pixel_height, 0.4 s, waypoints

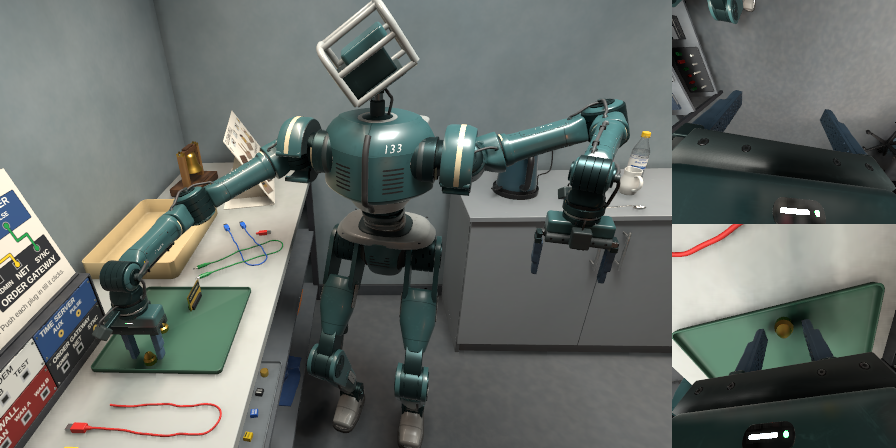R -453 716 729, 1 100 -1, -100 1 7, 50. L 438 533 728, 0 100 0, 95 0 -32, 110. Base. Camera 750, -2 49 87, 100 4 0

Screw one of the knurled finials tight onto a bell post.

R148355023 B500500500
